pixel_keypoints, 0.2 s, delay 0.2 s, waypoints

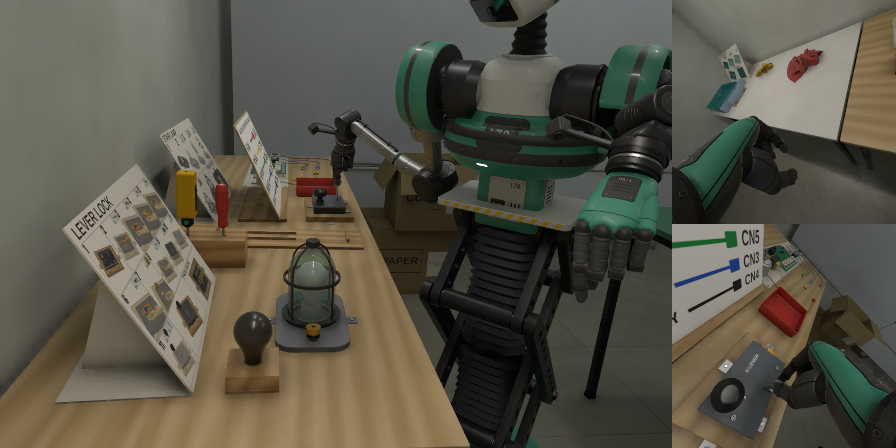R 4 -141 1661, -2 97 25, -12 -25 96, 0, tips 15 39 124, 16 53 125, 6 45 63, -10 42 56, -22 41 51. L 301 73 618, -3 95 31, 62 -22 75, 15, tips 15 -26 125, 15 -68 126, 6 -43 74, -10 -40 66, -21 -39 59. Base. Camera 488, 4 -95 -31

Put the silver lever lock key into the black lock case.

R501378501502434498500433504t501510497i502490497m500500500r499500500l501499501 L767443500752580503744596497t501501500i500500500m500500500r500500500l500499499 B500500500
